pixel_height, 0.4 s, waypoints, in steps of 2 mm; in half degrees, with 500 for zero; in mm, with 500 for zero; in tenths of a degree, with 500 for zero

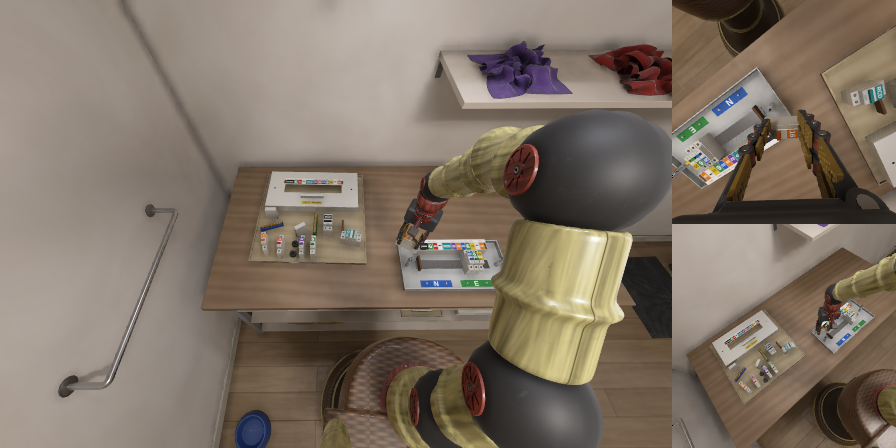R 250 768 430, -2 100 0, -85 -1 52, 44. Base. Camera 1759, 0 84 54, 100 0 0

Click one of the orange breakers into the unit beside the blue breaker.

R447243494499574500489 B500500500
